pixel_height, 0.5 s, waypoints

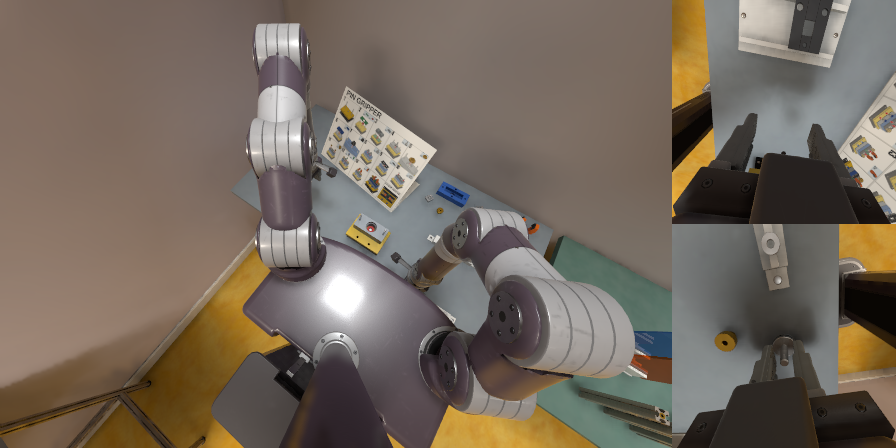R 250 875 132, 0 100 0, -57 0 -82, 24. L -91 766 473, 0 100 1, 58 -1 81, 65. Base. Camera 914, 0 92 38, 100 0 0

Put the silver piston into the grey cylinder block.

R406283038500501500476 L310183148 B500500500
